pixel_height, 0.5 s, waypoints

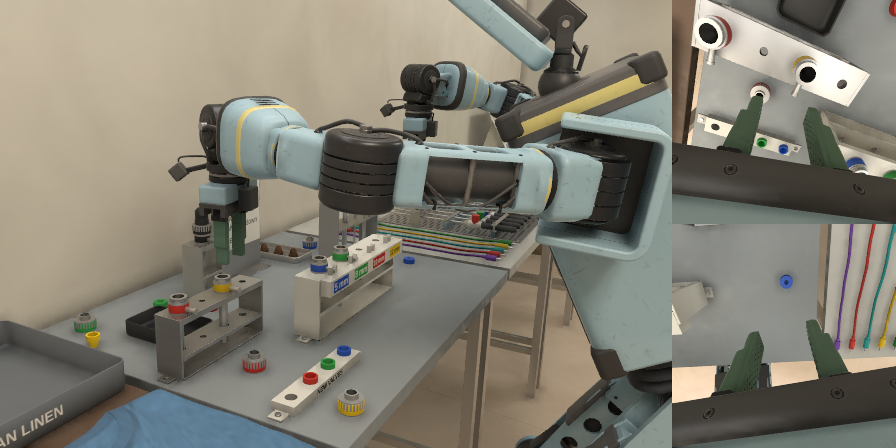R 198 258 1520, 0 100 0, 33 0 94, 44. L -167 319 1006, 0 100 0, 34 0 94, 42. Base. Camera 501, 1 26 97, 100 -2 0

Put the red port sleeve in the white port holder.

R415166244500500500500 L175265180500500500500
